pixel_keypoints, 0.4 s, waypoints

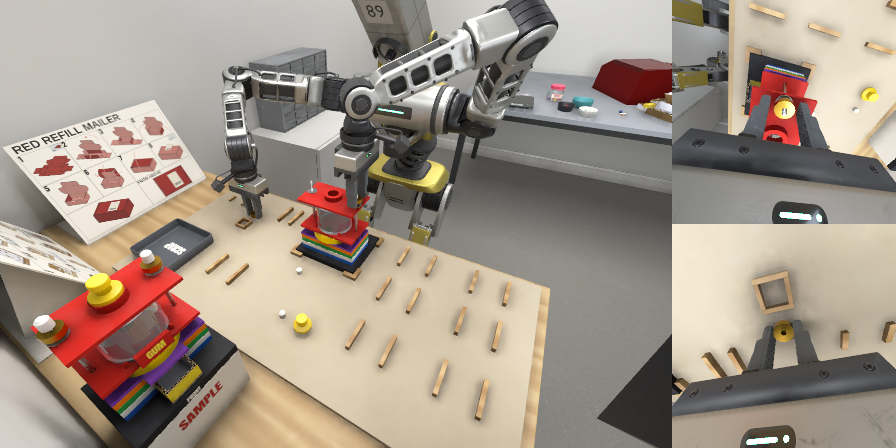R -245 -34 947, 4 78 62, -85 -30 43, 25. L 46 -59 689, 3 78 62, -50 55 -67, 36. Base. Camera 1398, -3 -78 -62

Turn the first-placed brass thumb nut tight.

R410430500423484502414480498 L521382500516465509523452490 B500500500
